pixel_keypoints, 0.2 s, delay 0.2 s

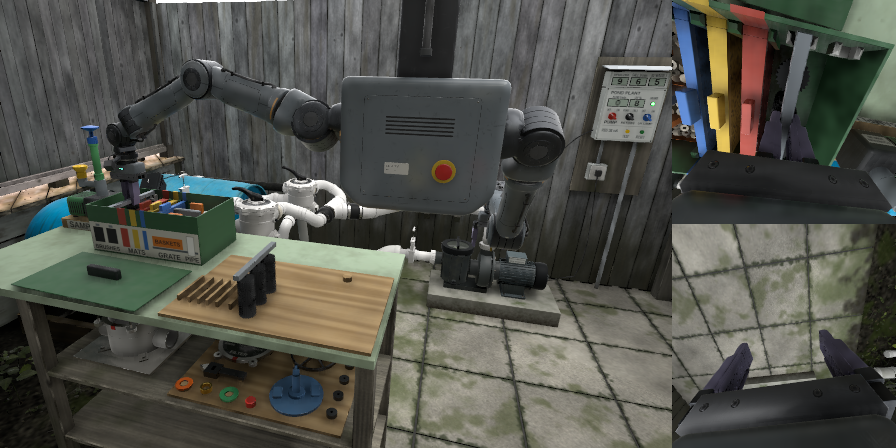R 574 75 1540, -2 94 35, -98 -9 20, 94. L -652 -76 1307, -2 94 34, -97 -11 23, 13. Base. Camera 1373, 2 -94 -35

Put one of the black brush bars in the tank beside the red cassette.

R655483500 L292415504295470503300470505 B500500500
